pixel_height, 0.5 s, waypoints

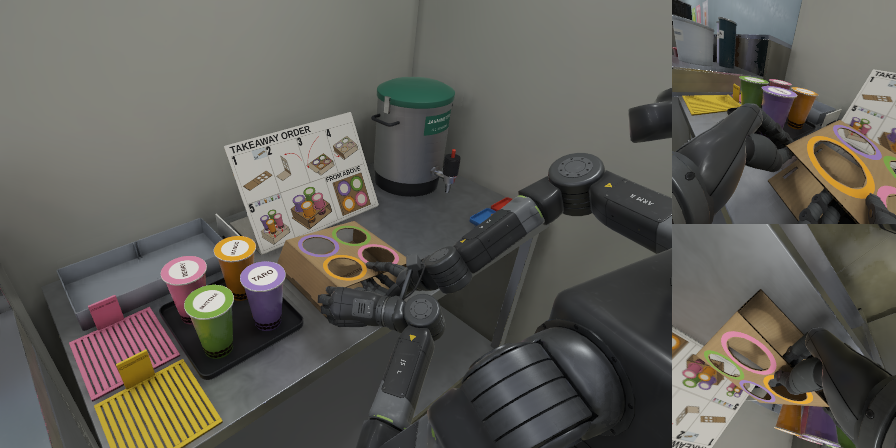R 84 669 799, -75 5 66, 1 100 -6, 0, tips 15 38 124, 21 50 125, 4 49 125, -12 48 122, -27 49 108. L -7 666 717, -42 52 74, 90 34 27, 0, tips 16 -37 124, 21 -51 126, 4 -50 124, -13 -48 121, -27 -49 110. Base. Camera 748, 0 56 83, 100 0 0

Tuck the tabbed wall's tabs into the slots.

R370272071502500497500t499538479i496476487m501494496r501496498l500500500 L333294074521501472500t505462479i497526487m500508496r501506497l500500500 B500500500
